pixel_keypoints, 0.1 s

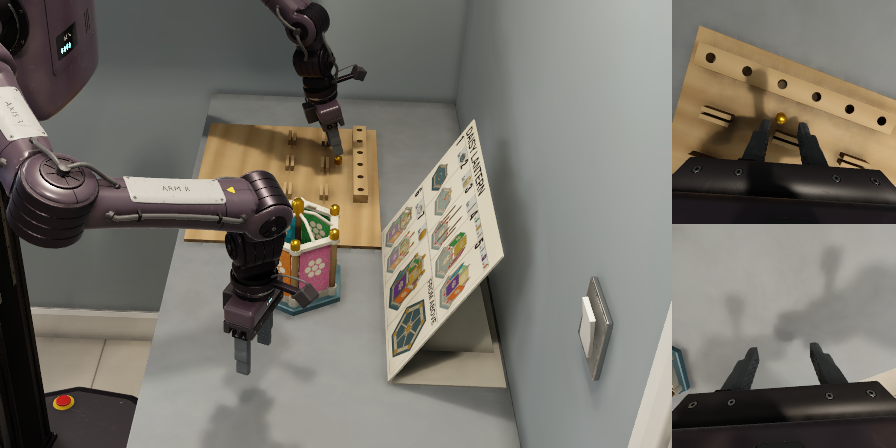R -125 194 1526, -5 82 57, -37 51 -78, 64. L -2 -170 2133, 21 77 61, 25 56 -79, 34. Base. Camera 1123, 4 -82 -57

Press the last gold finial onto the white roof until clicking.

R418596500 L486310500
